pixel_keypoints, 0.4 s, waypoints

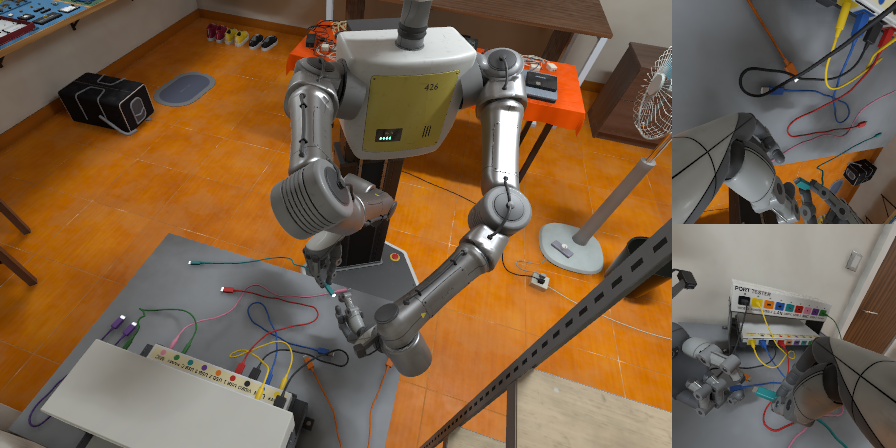R -26 143 927, 3 90 44, -81 28 -52, 0, tips 17 42 134, 17 60 135, 7 49 67, -11 47 60. L 7 191 906, -50 -67 55, 16 -70 -70, 16, tips 16 -28 122, 17 -74 124, 7 -47 80, -11 -44 72. Base. Camera 923, 4 -65 -76

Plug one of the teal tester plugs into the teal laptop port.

R468524468473588468465590470t501509497i502492497m500500501r500500500 L549682420524613454521626444t500500500i500500500m500500500r500500499 B500500500
